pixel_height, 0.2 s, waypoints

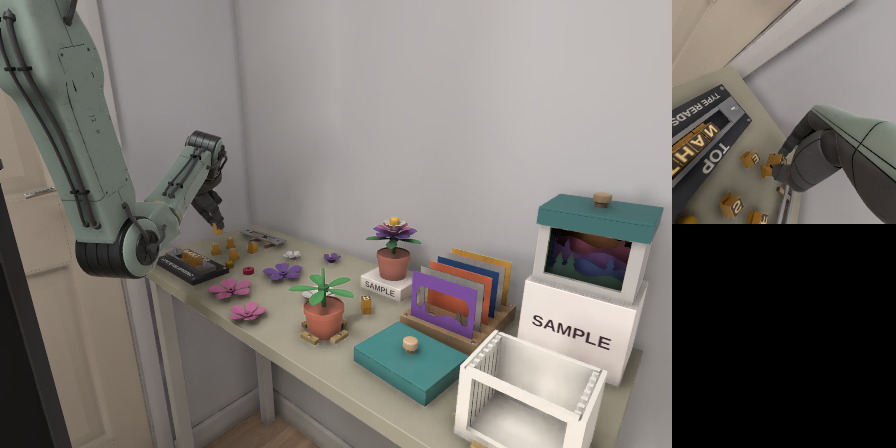R -339 325 1057, 28 92 29, -72 0 69, 4, tips 19 39 148, 21 71 150, 8 54 75, -13 51 67. Base. Camera 419, 0 30 95, 100 1 0

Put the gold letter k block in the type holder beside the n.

R207224093500555500496t502515495i502485495m500500500r500500500 B500500500
